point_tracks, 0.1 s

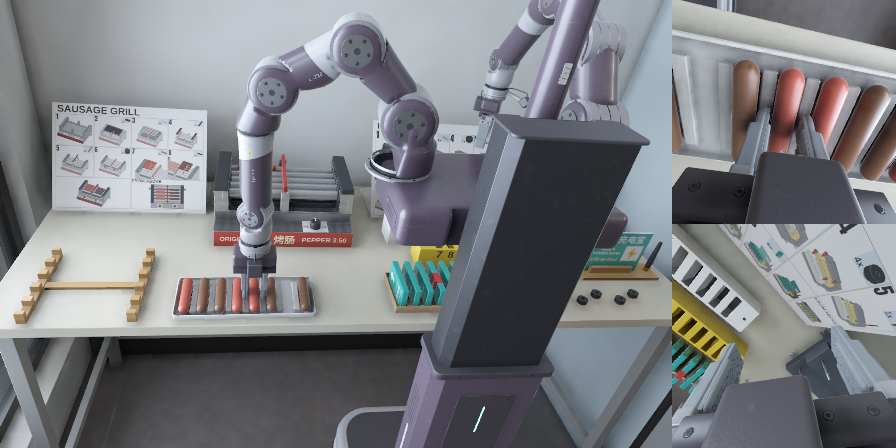R 431 -254 1436, -10 84 54, 39 -46 79, 94. L -192 159 1148, -10 84 54, -98 -1 -17, 30. Base. Camera 1610, 10 -84 -53
0: (492.8, 96.9, 1.371)
1: (478.4, 143.2, 1.390)
2: (484.4, 130.6, 1.481)
10: (254.0, 249.5, 1.084)
11: (242.3, 291.0, 1.143)
12: (263.9, 290.7, 1.152)
base: (0.000, 0.000, 0.000)

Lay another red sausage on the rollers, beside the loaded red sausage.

10: (253.8, 249.6, 1.083)
11: (244.6, 291.1, 1.144)
12: (261.5, 290.9, 1.151)
